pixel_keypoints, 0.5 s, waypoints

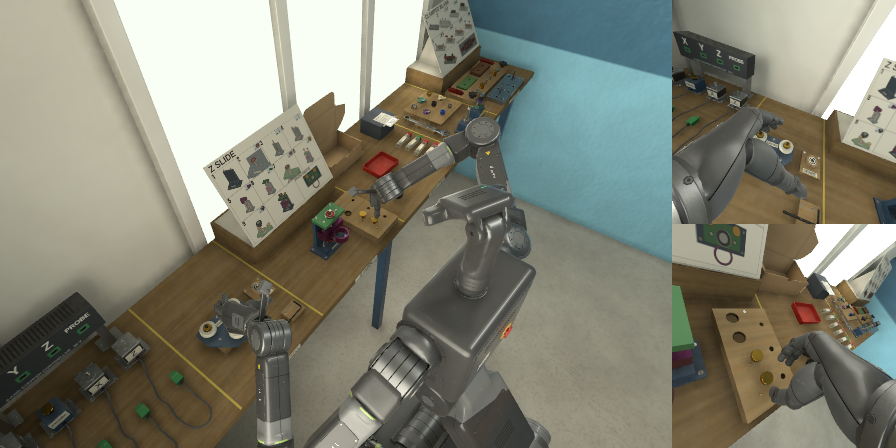R 136 -51 1447, 2 67 74, -5 -74 67, 42, tips 15 18 124, 24 74 126, 6 76 126, -10 40 66, -22 39 60. L -230 194 1082, 6 -14 99, 100 3 -5, 96, tips 15 12 123, 21 -106 124, 4 -106 125, -13 -107 122, -28 -104 102. Base. Camera 1145, -2 -67 -74

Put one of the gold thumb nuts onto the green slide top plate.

R539441505538487507537471502t500504499i500497500m500496500r500500499l501500500 L396635500432612500388609500 B500500500
